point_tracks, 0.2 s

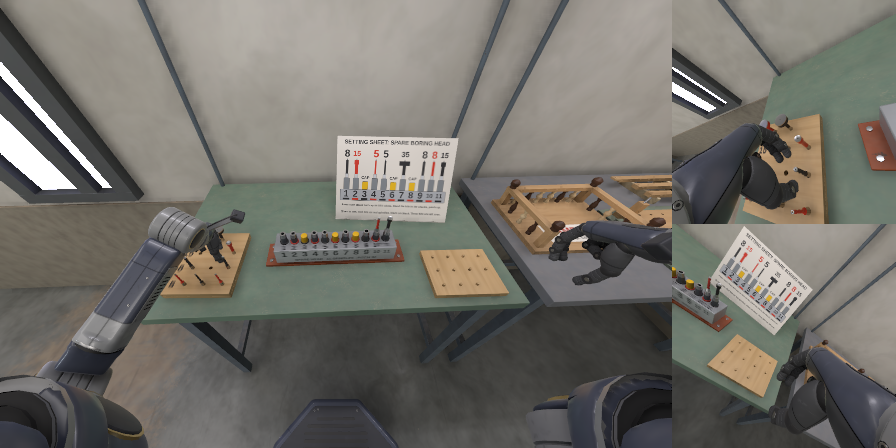R 441 80 422, -1 69 72, 0 -72 69, 36, tips 15 21 125, 24 72 126, 7 72 125, -10 40 66, -21 40 59. L -332 81 631, 0 70 72, 52 61 -60, 32, tips 15 -23 124, 24 -70 126, 6 -71 125, -10 -40 66, -21 -39 59. Base. Head 0 46. Camera 616, 0 -70 -72
0: (630.4, 220.6, 0.336)
1: (580.7, 278.6, 0.402)
2: (558.9, 253.2, 0.441)
3: (0.015, 0.021, 0.125)
4: (0.024, 0.072, 0.126)
5: (0.007, 0.072, 0.125)
6: (-0.010, 0.040, 0.066)
7: (-0.021, 0.040, 0.059)
10: (198.4, 221.7, 0.545)
11: (218.9, 258.2, 0.615)
12: (215.2, 245.4, 0.647)
13: (0.015, -0.023, 0.124)
14: (0.024, -0.070, 0.126)
15: (0.006, -0.071, 0.125)
16: (-0.010, -0.040, 0.066)
17: (-0.021, -0.039, 0.059)
base: (0.000, 0.000, 0.000)
head: (-0.003, 0.798)

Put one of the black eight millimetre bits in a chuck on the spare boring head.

0: (630.4, 220.6, 0.335)
1: (580.6, 278.6, 0.402)
2: (558.9, 253.3, 0.441)
10: (202.8, 226.2, 0.560)
11: (222.0, 260.0, 0.633)
12: (218.9, 249.8, 0.659)
13: (0.015, -0.029, 0.124)
14: (0.024, -0.064, 0.126)
15: (0.006, -0.067, 0.125)
16: (-0.010, -0.040, 0.065)
